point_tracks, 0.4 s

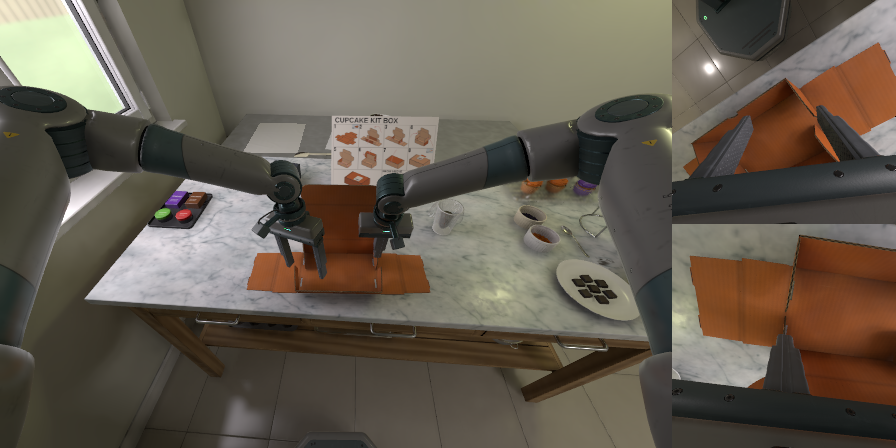R 123 84 753, 1 57 82, -100 -2 2, 0. L -80 114 676, 11 77 63, -88 -22 41, 93. Base. Camera 1567, 0 -71 -70
0: (382.5, 229.1, 0.654)
1: (379.9, 251.4, 0.752)
2: (373.2, 251.2, 0.753)
10: (295.6, 232.2, 0.600)
11: (287.6, 260.0, 0.699)
12: (323.2, 272.2, 0.652)
base: (0.000, 0.000, 0.000)

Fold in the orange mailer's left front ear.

0: (382.7, 231.6, 0.662)
1: (380.3, 253.8, 0.760)
2: (373.6, 253.7, 0.760)
10: (305.4, 241.0, 0.578)
11: (288.8, 253.6, 0.698)
12: (327.9, 287.3, 0.633)
